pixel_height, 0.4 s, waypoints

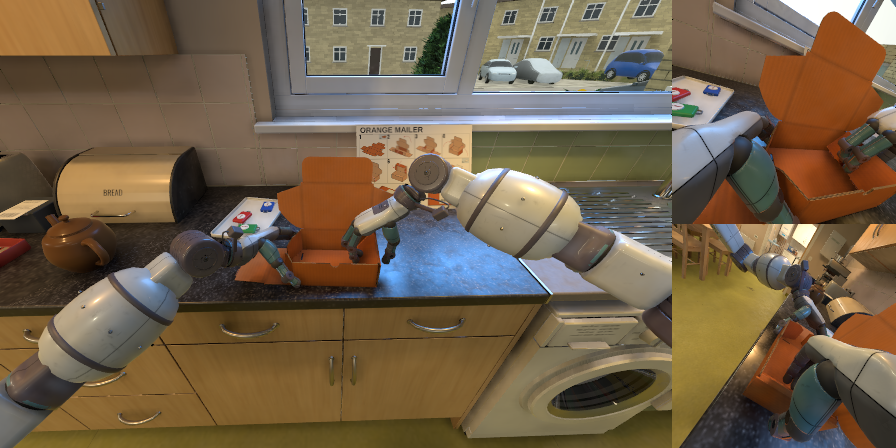R 88 444 504, -1 100 0, -100 -1 3, 51, tips 22 17 153, 22 94 155, 6 84 145. L -94 464 518, 79 62 -2, -3 1 -100, 119, tips 19 18 148, 28 -140 143, 7 -139 151. Base. Head 0 34. Camera 489, 0 56 83, 100 0 0

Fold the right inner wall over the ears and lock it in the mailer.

R370262025500500499502t500500500i500500500m501505505 L300259025499500500500t500495501i500501501m499505501 B500500500 E499500
